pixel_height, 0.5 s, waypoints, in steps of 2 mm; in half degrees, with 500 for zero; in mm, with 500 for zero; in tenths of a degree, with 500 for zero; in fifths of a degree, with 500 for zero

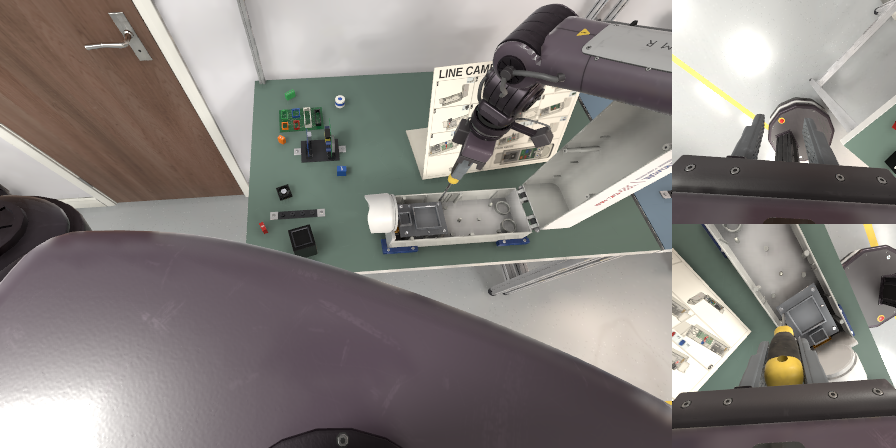R 273 532 373, 0 100 0, -40 0 -92, 31. L -485 546 175, 0 100 -1, 76 0 64, 44. Base. Head 20 66. Camera 1600, 0 91 40, 100 0 0

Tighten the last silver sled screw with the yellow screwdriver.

R450177534500374501469 L087254527 B500500500
